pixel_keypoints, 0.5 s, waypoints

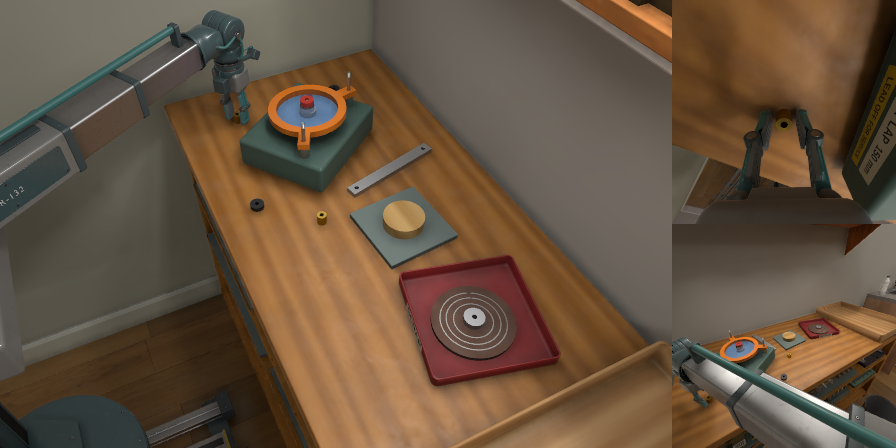R -243 -269 1439, 1 67 75, 88 35 -32, 31. Base. Camera 916, -1 -66 -75

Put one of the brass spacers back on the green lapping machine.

R394273500397334497404337504 B500500500
